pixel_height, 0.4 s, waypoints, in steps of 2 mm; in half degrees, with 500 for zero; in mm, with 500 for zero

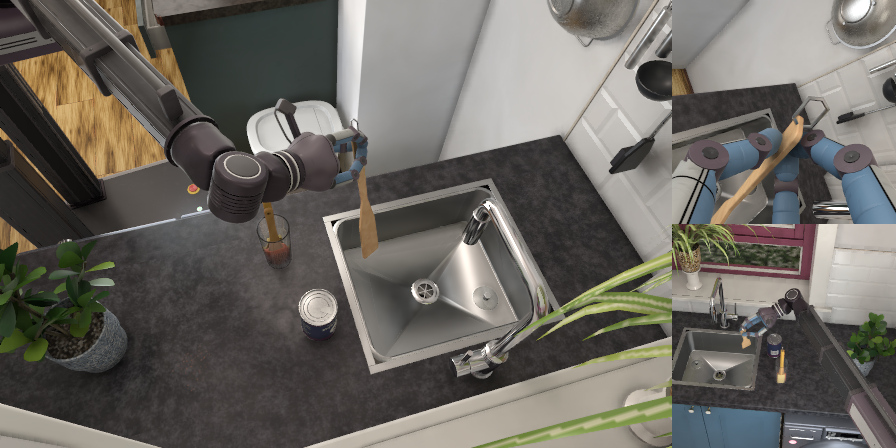R 43 614 495, 67 42 61, 74 -39 -54, 0, tips 0 -9 147, 5 5 146, -5 5 145. Camera 1794, 1 87 50, 100 -1 0

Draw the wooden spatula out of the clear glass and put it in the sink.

R381145568470475503529t500526483i473482475m526482477
